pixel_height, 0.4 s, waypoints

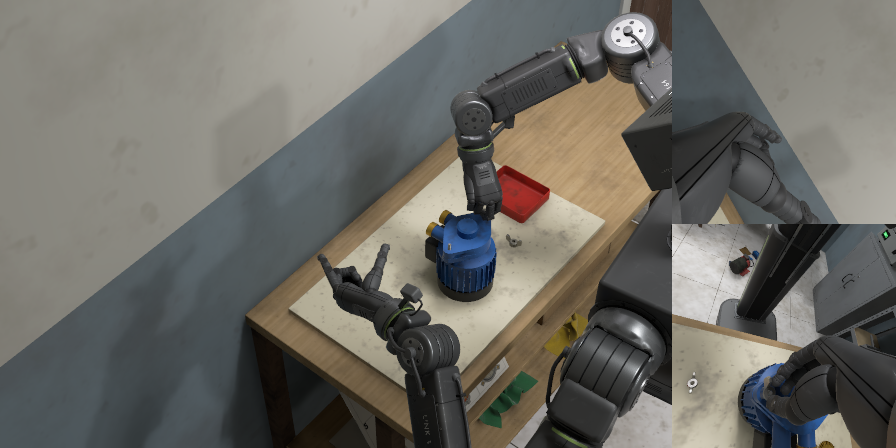R 195 1440 1379, -7 97 24, 29 25 -92, 9, tips 14 29 104, 19 52 105, 5 50 105, -8 34 53, -18 33 48. L -44 1200 1059, -3 -8 100, 99 -16 2, 60, tips 13 11 103, 13 -87 104, 5 -37 62, -9 -34 56, -18 -33 50. Base. Camera 1623, -4 73 68, 100 6 0

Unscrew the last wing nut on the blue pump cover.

R485203199437576503507t499496501i500503500m500502501r500500502l500500501 L352254424500500500500t500500500i500498500m500500500r500500500l500500500 B500500500
